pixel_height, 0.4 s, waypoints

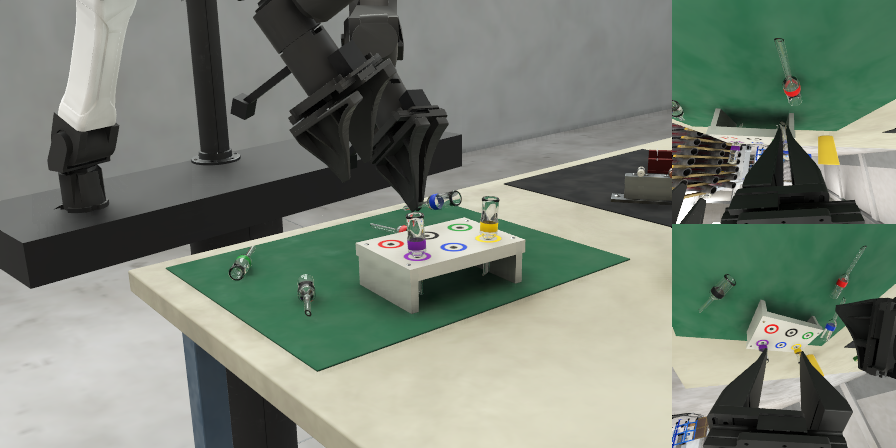R 9 216 916, 54 83 -10, 56 -27 79, 44. L 88 298 1024, 38 72 -58, 77 10 63, 6. Camera 359, -1 30 95, 100 5 0

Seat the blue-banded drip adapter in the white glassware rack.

R324150154522511509500 L356194081480525479496
